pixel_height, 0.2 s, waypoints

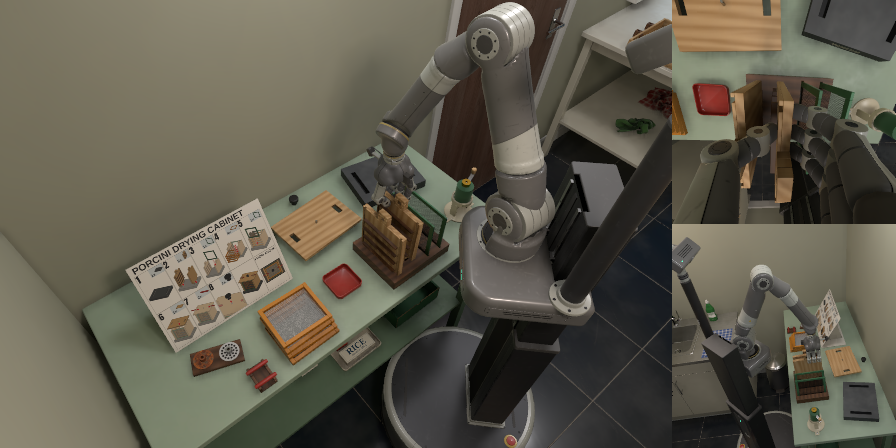R 154 1113 1014, 4 100 4, 78 -5 62, 10, tips 0 -18 175, 30 16 178, 0 15 178, -30 15 178. Base. Camera 1357, -1 77 64, 100 1 0

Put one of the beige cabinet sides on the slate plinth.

R391194261500499499490t500534481i500482493m500482493r500482493 B500500499
